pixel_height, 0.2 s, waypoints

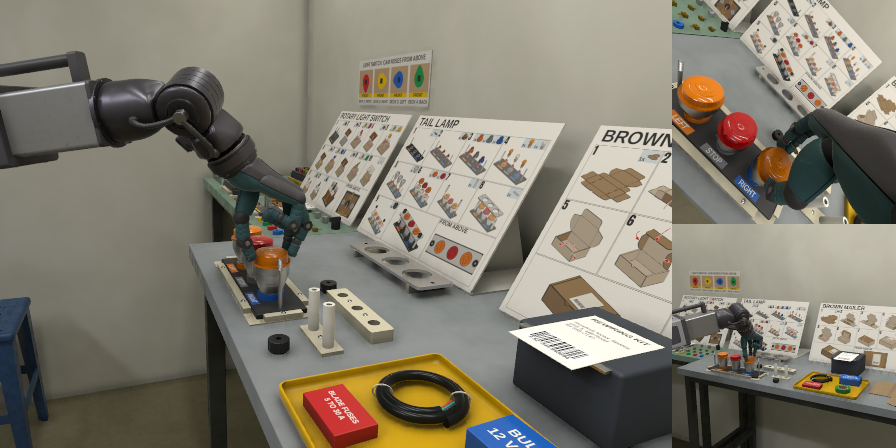R -84 201 690, 1 100 0, 85 -1 53, 44, tips 15 15 122, 23 73 123, 7 74 123, -7 29 64, -17 31 57. Base. Camera 282, 1 23 97, 100 -3 0

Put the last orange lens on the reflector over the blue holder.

R272241092500499500507t500495500i500505500m500505500r500500501l501500501 B500501500
